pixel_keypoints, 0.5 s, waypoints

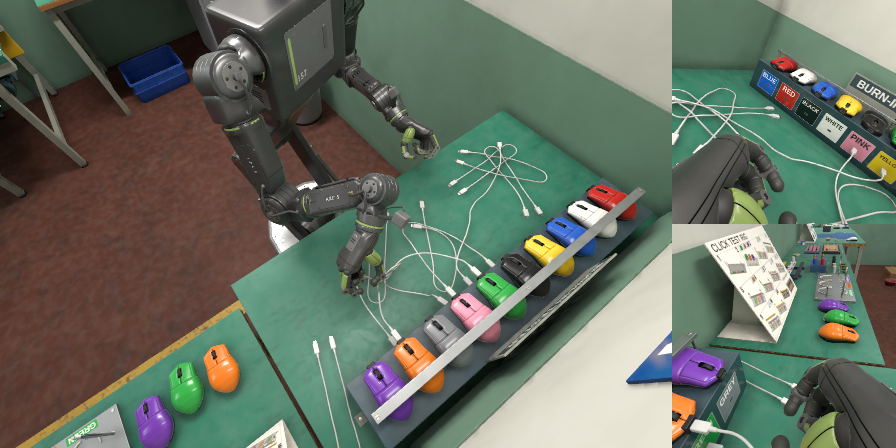R 72 146 719, 35 83 43, -86 46 -19, 10, tips 17 30 107, 17 65 108, 7 44 74, -10 40 66, -22 39 60. L 245 -183 952, 0 100 -1, -100 0 6, 10, tips 17 -29 106, 17 -65 108, 6 -43 74, -10 -40 66, -21 -39 59. Base. Camera 855, -5 -48 -87

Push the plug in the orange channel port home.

R515536500539596501528606501t500499500i500500500m500500500r500500500l501500499 L583346499577407500590407500t500501500i500500500m500500500r500500500l501500499 B548489613
